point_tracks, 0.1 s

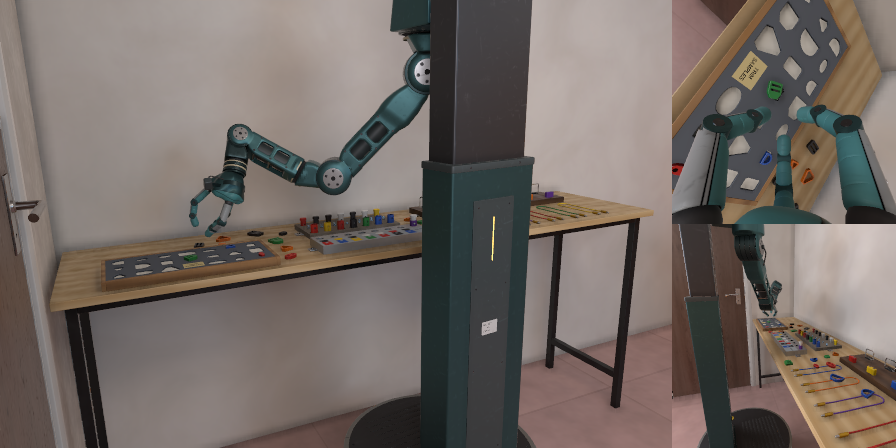R -335 6 1387, -52 84 18, -49 -46 74, 36, tips 0 -26 153, 23 13 153, -23 13 153. Base. Camera 426, -3 -97 -24
0: (227.5, 185.9, 1.366)
1: (208.6, 230.6, 1.366)
2: (201.8, 220.5, 1.408)
3: (0.000, -0.026, 0.153)
4: (0.023, 0.013, 0.153)
5: (-0.023, 0.013, 0.153)
base: (0.000, 0.000, 0.000)

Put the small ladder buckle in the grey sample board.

0: (233.1, 189.5, 1.368)
1: (208.9, 231.4, 1.370)
2: (198.6, 217.8, 1.399)
3: (0.000, -0.027, 0.153)
